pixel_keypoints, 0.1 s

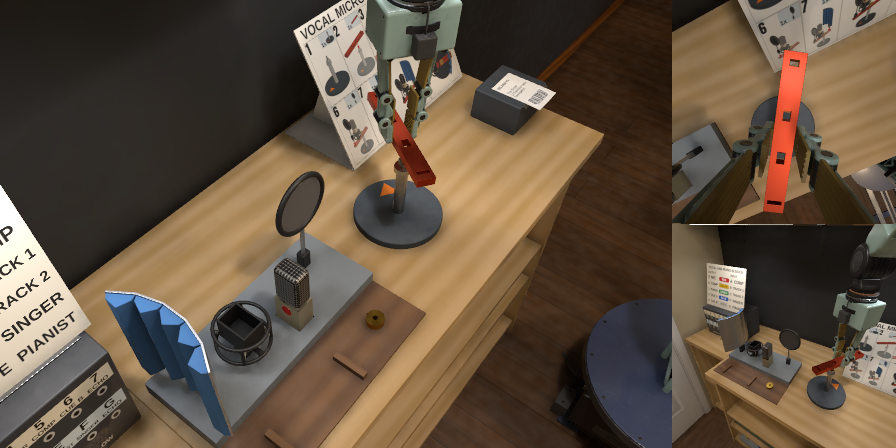R 109 -171 1084, -2 66 75, 95 -21 21, 31. Base. Camera 1711, 0 -66 -75

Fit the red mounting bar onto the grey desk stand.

R568271507555359510566356504 B500500500
